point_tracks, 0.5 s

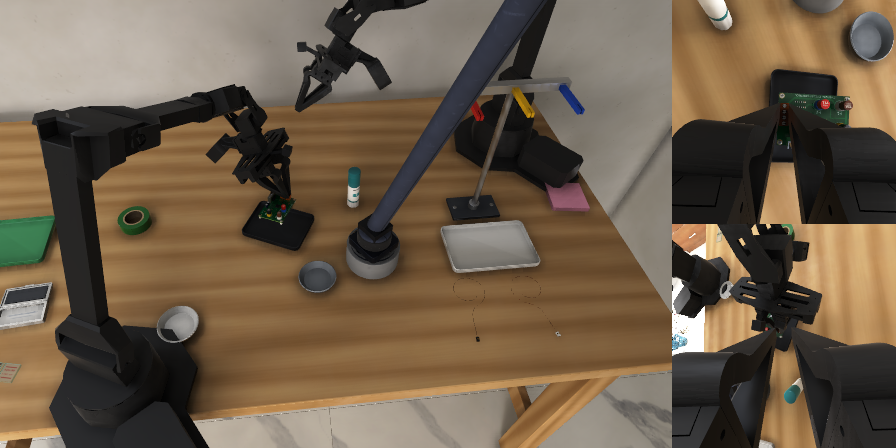R -62 -217 850, -54 76 37, -8 -48 87, 14. L -102 -62 918, 37 76 54, -33 65 -69, 6. Camera 726, 1 -65 -76
0: (336.2, 45.3, 0.806)
1: (301.1, 106.8, 0.835)
2: (300.9, 102.0, 0.865)
10: (255.1, 139.7, 0.854)
11: (280.4, 195.7, 0.909)
12: (285.9, 187.6, 0.927)

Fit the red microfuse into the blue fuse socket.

0: (336.2, 45.4, 0.806)
1: (301.1, 106.9, 0.835)
2: (300.9, 102.0, 0.865)
10: (254.1, 152.1, 0.867)
11: (280.9, 204.5, 0.927)
12: (285.6, 197.5, 0.941)
